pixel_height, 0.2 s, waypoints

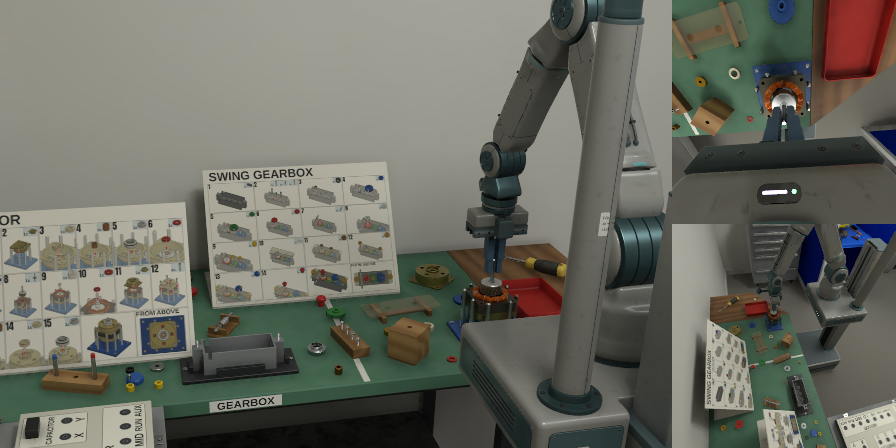R 328 694 1576, 0 100 0, 97 -1 23, 8. Base. Camera 846, 1 36 93, 100 -2 0

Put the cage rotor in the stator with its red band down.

R492267147500500500492 B500500500
